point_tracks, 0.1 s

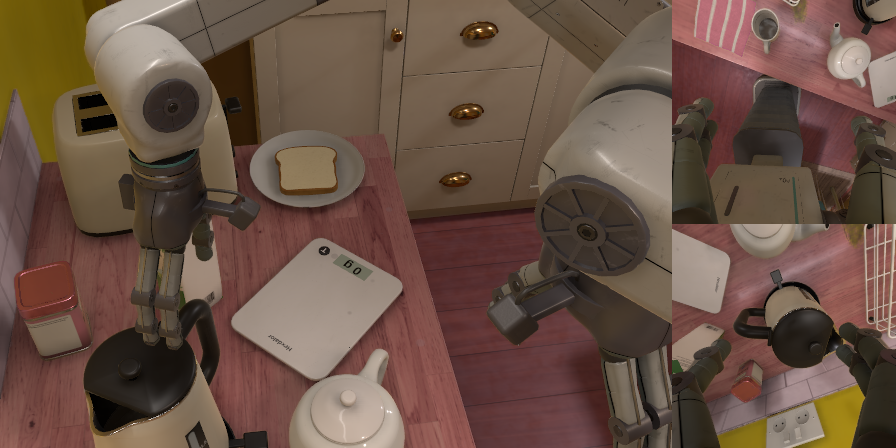R -153 65 783, -3 75 66, -20 64 -74, 103, tips 0 -61 146, 12 60 147, -12 60 147. L 157 108 530, -1 70 72, -44 -65 62, 126, tips 0 75 145, 12 -74 147, -12 -74 147. Camera 1834, 1 -69 -72
0: (169.6, 194.8, 0.704)
1: (203.1, 246.9, 0.829)
2: (160.4, 333.4, 0.737)
3: (0.000, -0.061, 0.146)
4: (0.012, 0.060, 0.147)
5: (-0.012, 0.060, 0.147)
10: (611.5, 266.6, 0.444)
11: (503.8, 305.5, 0.575)
12: (638.4, 473.5, 0.484)
13: (0.000, 0.075, 0.145)
14: (0.012, -0.074, 0.147)
15: (-0.012, -0.074, 0.147)

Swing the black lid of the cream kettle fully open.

0: (132.9, 220.2, 0.717)
1: (175.3, 270.9, 0.840)
2: (116.0, 354.5, 0.749)
10: (612.2, 267.3, 0.444)
11: (504.1, 305.9, 0.575)
12: (638.7, 474.1, 0.484)
